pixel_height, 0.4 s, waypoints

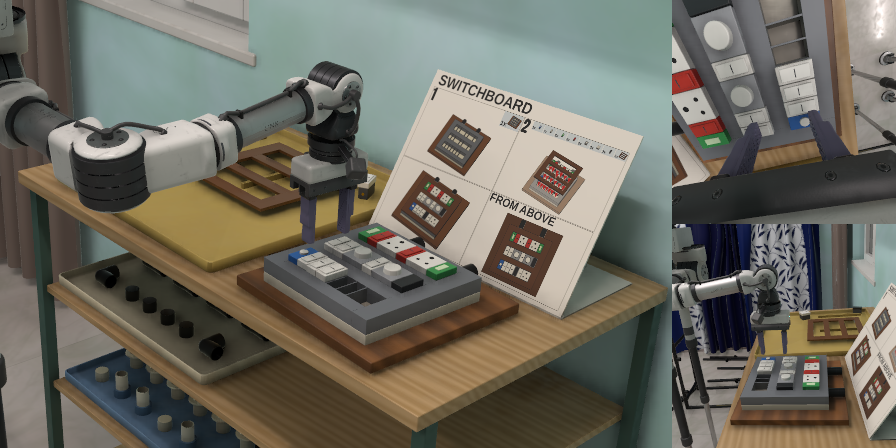R 17 704 1537, -1 100 1, -78 0 -63, 57. Base. Camera 818, 2 41 91, 100 -5 0

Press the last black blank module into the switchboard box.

R306188115504505503500 B500500500
